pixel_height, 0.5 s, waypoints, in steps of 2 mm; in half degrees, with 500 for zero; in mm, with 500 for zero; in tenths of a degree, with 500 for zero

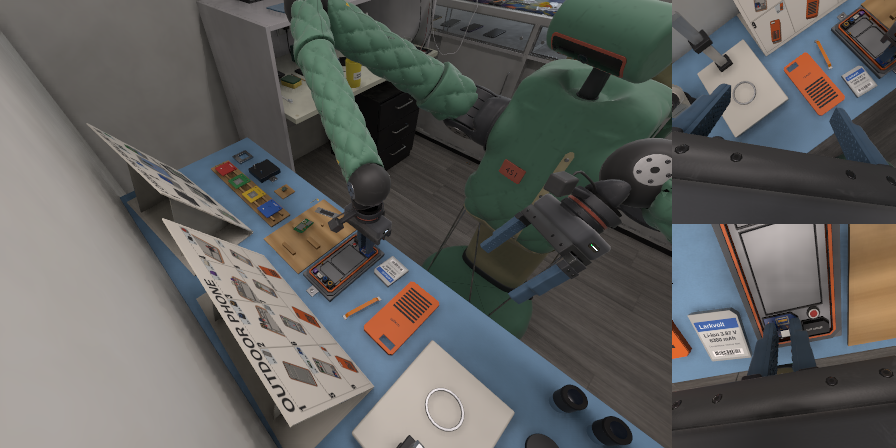R 53 624 468, 0 100 0, -68 0 74, 15. L 251 416 263, -65 73 -19, 6 29 95, 110. Base. Camera 1483, -3 75 66, 100 4 0

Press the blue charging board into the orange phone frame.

R366245429500500500492 L502266533500500500500
